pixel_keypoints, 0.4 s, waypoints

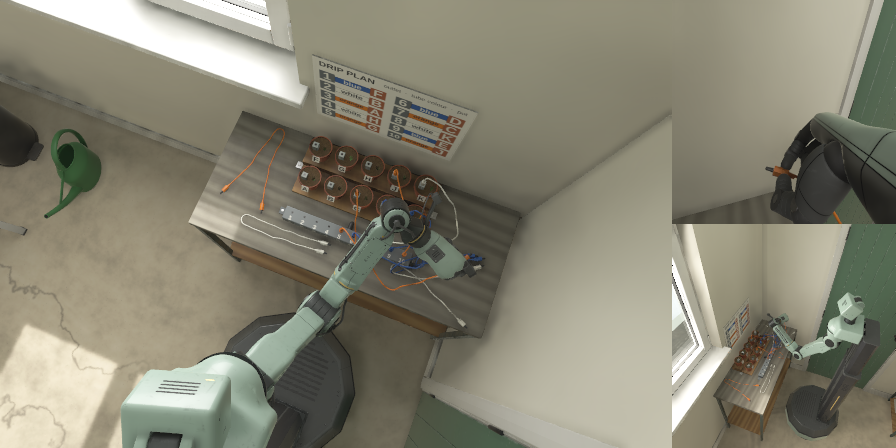R 348 103 1303, 58 21 79, 45 73 -52, 0, tips 22 41 128, 25 67 130, 8 54 76, -13 52 68. Base. Camera 1519, 0 -24 -97

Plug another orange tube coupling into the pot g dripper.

R602518440625527436629530438t501508496i501492495m500500500r500499500 B500500500
